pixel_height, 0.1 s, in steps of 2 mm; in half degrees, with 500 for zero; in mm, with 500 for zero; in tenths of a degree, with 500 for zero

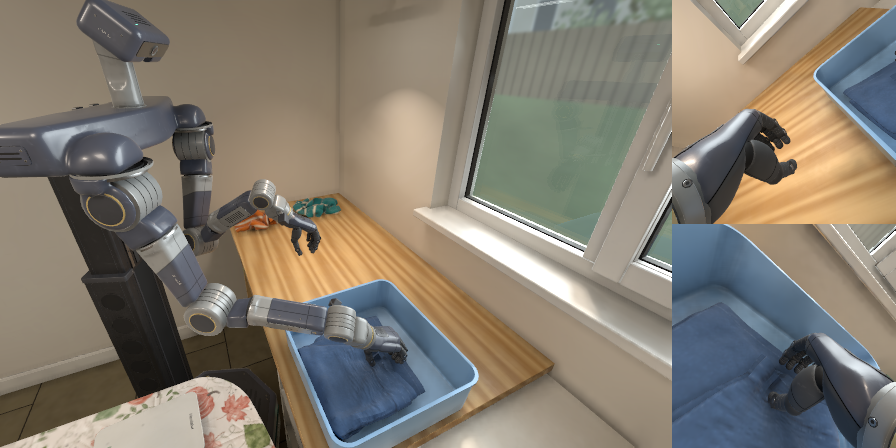R 129 712 582, 11 99 5, 90 -12 41, 45, tips 15 14 124, 21 74 125, 4 73 125, -12 73 121, -27 76 109. L -97 539 850, 0 100 0, -91 0 -41, 25, tips 15 -27 125, 21 -67 125, 4 -67 125, -13 -67 122, -28 -70 109. Base. Camera 1542, 0 46 89, 100 0 0

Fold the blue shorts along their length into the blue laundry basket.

R383356414500500501501t500499501i500500500m500500500r500500500l500500500 L305249501500500500499t500500500i500501500m500500500r500500500l500500500 B500500500
